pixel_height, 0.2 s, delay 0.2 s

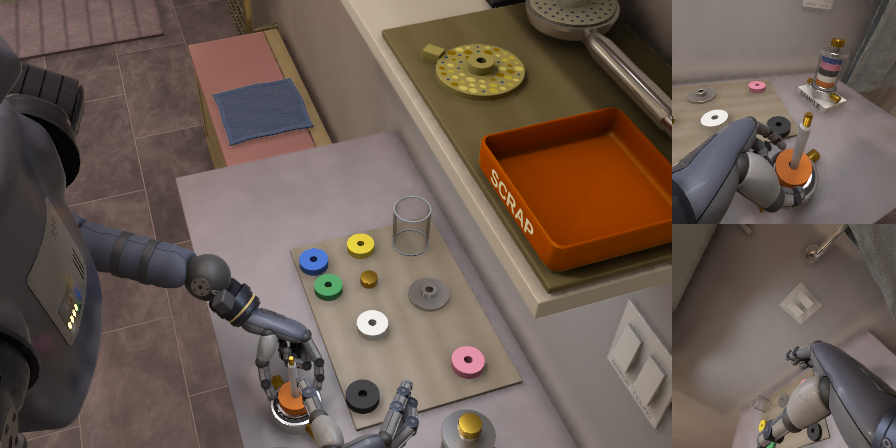R 3 792 507, 0 14 99, 99 12 -1, 96, tips 15 -12 123, 21 106 124, 4 106 125, -13 107 122, -28 104 102. L -92 1086 702, 14 76 -64, -97 0 -22, 39, tips 16 -9 124, 16 -81 125, 6 -45 63, -10 -42 56, -22 -42 51. Camera 1140, -2 72 70, 100 2 0

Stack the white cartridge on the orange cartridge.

R354388348 L298354071500494500509t499506500i499491500m500501510r500501506l501502507
